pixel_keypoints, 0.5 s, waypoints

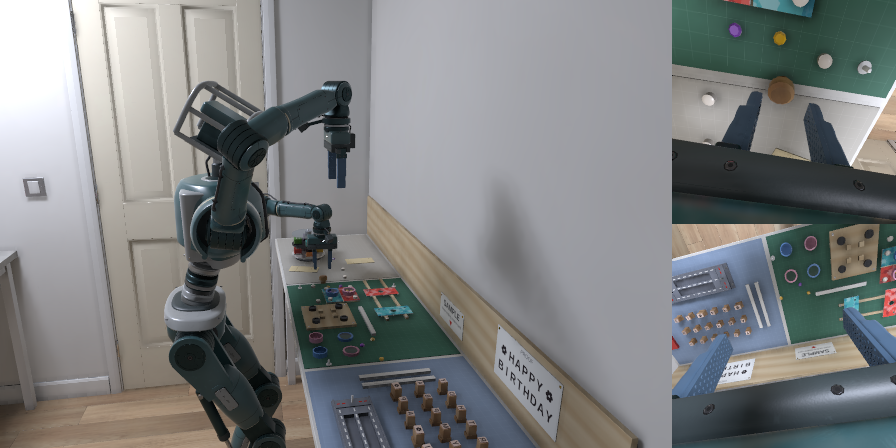R 1 -116 1270, 0 96 28, -19 -27 94, 110. L -52 159 1909, 0 96 28, -99 3 -11, 43. Base. Camera 1551, 0 -96 -27

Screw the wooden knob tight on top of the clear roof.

L485530520476577507496575511 B500500500
